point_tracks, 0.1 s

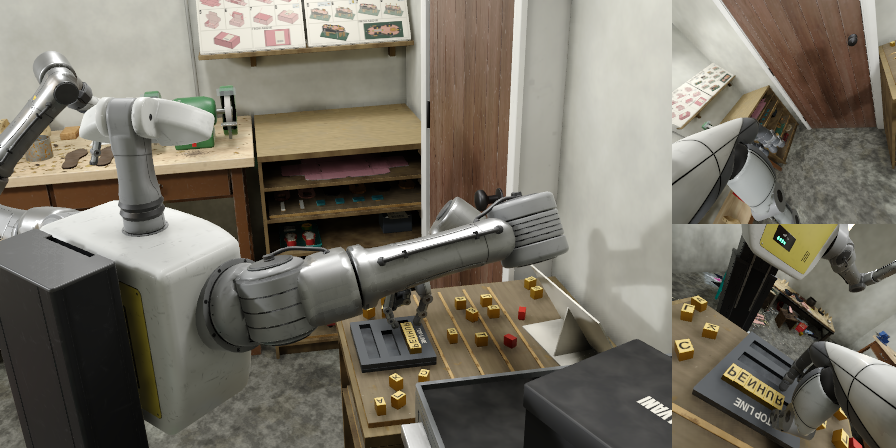R 142 196 1485, 5 92 40, -100 7 -5, 16, tips 15 29 134, 19 73 135, 7 48 68, -11 46 60. L -503 -163 1688, 5 92 39, -64 33 -70, 104, tips 9 10 133, 25 -112 135, 6 -113 135, -11 -113 131. Camera 823, -5 -92 -39
0: (404.6, 266.7, 1.437)
1: (413.9, 318.8, 1.486)
2: (396.3, 320.2, 1.484)
3: (0.015, 0.029, 0.134)
4: (0.019, 0.073, 0.135)
5: (0.007, 0.048, 0.068)
6: (-0.011, 0.046, 0.060)
10: (108.5, 101.3, 1.642)
11: (94.1, 159.6, 1.645)
12: (139.4, 145.6, 1.732)
13: (0.009, 0.010, 0.133)
14: (0.025, -0.112, 0.135)
15: (0.006, -0.113, 0.135)
16: (-0.011, -0.113, 0.131)

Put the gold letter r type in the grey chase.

0: (404.1, 261.2, 1.421)
1: (413.3, 313.9, 1.470)
2: (396.0, 315.6, 1.467)
3: (0.014, 0.029, 0.134)
4: (0.017, 0.073, 0.135)
5: (0.007, 0.047, 0.073)
6: (-0.011, 0.045, 0.065)
10: (108.3, 101.3, 1.642)
11: (94.0, 159.6, 1.645)
12: (139.3, 145.6, 1.731)
